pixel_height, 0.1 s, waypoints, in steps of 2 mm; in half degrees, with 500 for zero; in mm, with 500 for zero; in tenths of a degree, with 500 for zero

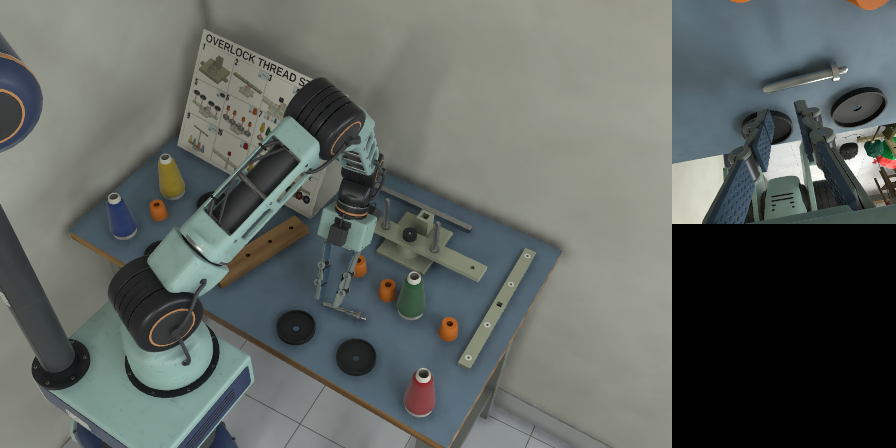R -22 1263 914, -23 88 -41, 88 1 -48, 28. Base. Camera 2083, -1 75 66, 100 1 0

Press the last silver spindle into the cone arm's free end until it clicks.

R330292411488460503500 B500500500
